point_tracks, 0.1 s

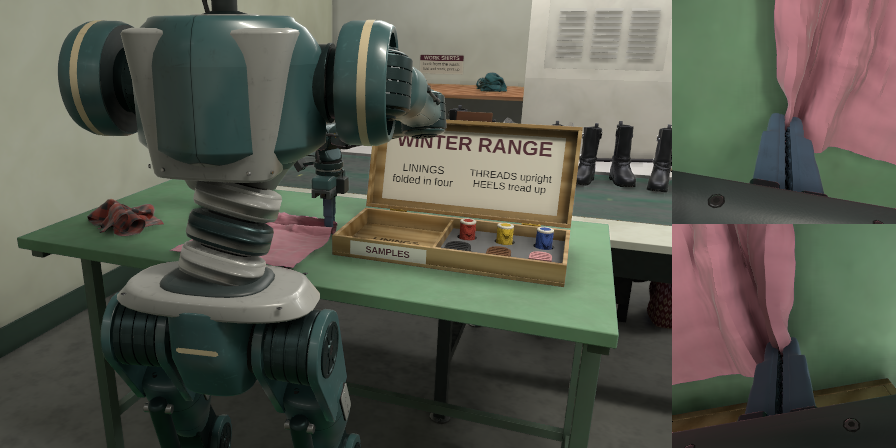R -15 -6 1502, 1 95 32, 35 -30 89, 2. L -261 -35 1590, 1 95 31, -34 30 -89, 2. Base. Camera 493, 0 -95 -31
0: (327.8, 172.8, 1.464)
1: (327.1, 222.0, 1.493)
2: (330.3, 219.3, 1.512)
10: (231.2, 163.9, 1.552)
11: (232.0, 210.6, 1.580)
12: (236.2, 208.2, 1.599)
base: (0.000, 0.000, 0.000)

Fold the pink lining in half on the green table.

0: (322.8, 160.0, 1.435)
1: (322.3, 210.4, 1.464)
2: (325.4, 208.0, 1.481)
10: (225.6, 150.9, 1.524)
11: (226.7, 198.7, 1.552)
12: (230.6, 196.6, 1.570)
